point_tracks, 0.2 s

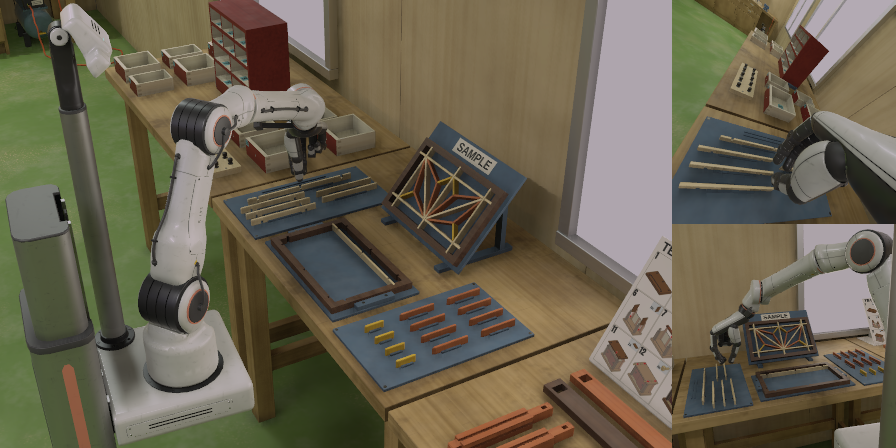R -98 -140 2407, 3 83 55, -6 -55 83, 12, tips 21 50 176, 34 83 178, 9 83 178, -14 57 94, -30 55 84. Base. Camera 1233, -2 -86 -51
0: (295.4, 130.0, 2.341)
1: (298.1, 173.2, 2.394)
2: (297.7, 167.3, 2.420)
3: (0.021, 0.050, 0.176)
4: (0.034, 0.083, 0.178)
5: (0.009, 0.083, 0.178)
6: (-0.014, 0.057, 0.094)
7: (-0.030, 0.055, 0.084)
base: (0.000, 0.000, 0.000)

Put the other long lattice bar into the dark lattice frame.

0: (286.8, 124.7, 2.382)
1: (289.6, 166.6, 2.440)
2: (286.7, 160.6, 2.464)
3: (0.022, 0.051, 0.176)
